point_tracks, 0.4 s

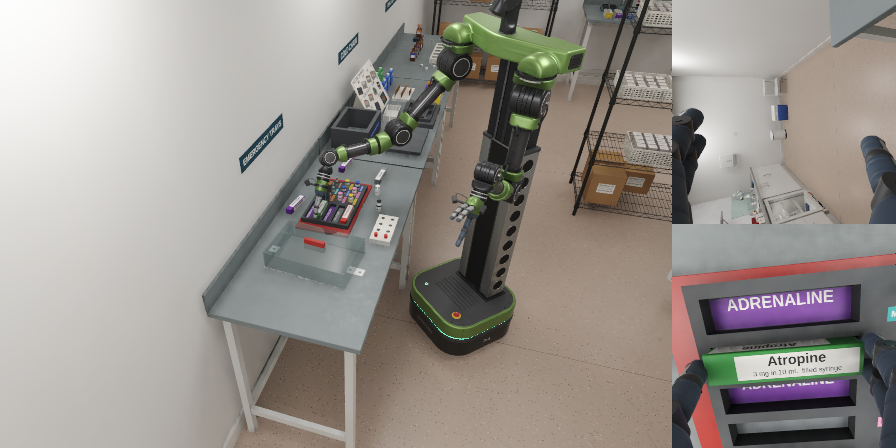R -71 -77 2254, -7 78 63, 31 -58 75, 126, tips 0 -73 145, 12 71 147, -12 71 146. L 418 22 1676, -58 72 -38, 24 60 76, 126, tips 0 75 145, 12 -74 147, -12 -74 147. Base. Camera 1364, -2 -79 -61
0: (320.9, 184.9, 2.179)
1: (314.3, 215.4, 2.199)
2: (324.8, 197.8, 2.309)
3: (0.000, -0.073, 0.145)
4: (0.012, 0.071, 0.147)
5: (-0.012, 0.071, 0.146)
10: (473.0, 204.7, 1.722)
11: (457.7, 241.6, 1.731)
12: (455.5, 216.5, 1.620)
13: (0.000, 0.075, 0.145)
14: (0.012, -0.074, 0.147)
15: (-0.012, -0.074, 0.147)
base: (0.000, 0.000, 0.000)

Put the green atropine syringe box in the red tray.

0: (320.8, 182.4, 2.172)
1: (314.2, 213.0, 2.192)
2: (324.7, 195.5, 2.302)
3: (0.000, -0.081, 0.142)
4: (0.012, 0.079, 0.144)
5: (-0.012, 0.080, 0.143)
10: (473.1, 204.7, 1.722)
11: (457.7, 241.5, 1.731)
12: (455.6, 216.4, 1.620)
